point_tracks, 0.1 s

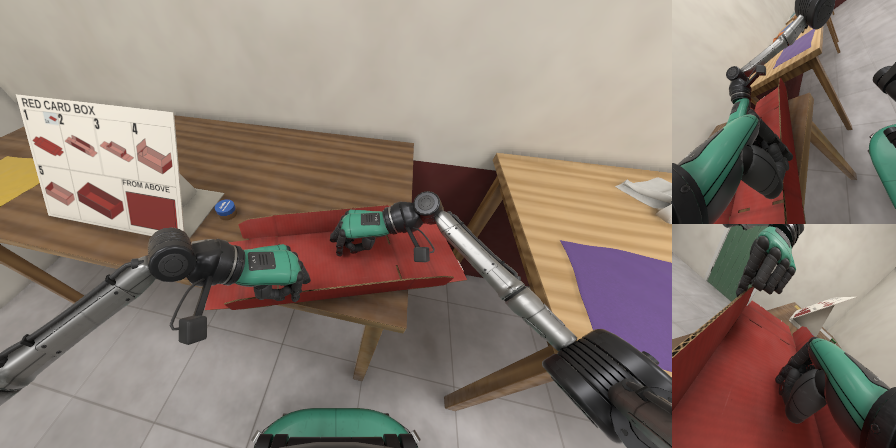R 12 66 601, -39 59 70, -92 -30 -26, 0, tips 21 44 80, 18 48 124, 6 43 75, -10 40 66, -23 39 60. L -78 135 473, 17 62 76, -94 33 -7, 0, tips 21 -44 80, 17 -46 124, 6 -43 74, -10 -40 66, -22 -39 60. Base. Head 0 42. Camera 1307, 0 -66 -75
0: (363.9, 220.3, 0.516)
1: (344.0, 251.8, 0.603)
2: (336.3, 249.5, 0.598)
3: (0.021, 0.044, 0.080)
4: (0.018, 0.048, 0.124)
5: (0.006, 0.043, 0.075)
6: (-0.010, 0.040, 0.066)
7: (-0.023, 0.039, 0.060)
10: (270.2, 262.8, 0.382)
11: (288.4, 296.8, 0.473)
12: (298.5, 293.0, 0.474)
13: (0.021, -0.044, 0.080)
14: (0.017, -0.046, 0.124)
15: (0.006, -0.043, 0.074)
16: (-0.010, -0.040, 0.066)
17: (-0.022, -0.039, 0.060)
base: (0.000, 0.000, 0.000)
head: (-0.001, 0.734)

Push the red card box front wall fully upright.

0: (363.6, 223.9, 0.525)
1: (344.8, 254.8, 0.612)
2: (337.2, 252.7, 0.607)
4: (0.019, 0.039, 0.120)
7: (-0.022, 0.039, 0.060)
10: (270.4, 252.4, 0.394)
11: (288.1, 287.5, 0.485)
12: (297.9, 283.9, 0.487)
13: (0.021, -0.045, 0.081)
14: (0.017, -0.048, 0.125)
15: (0.006, -0.043, 0.075)
head: (-0.003, 0.734)
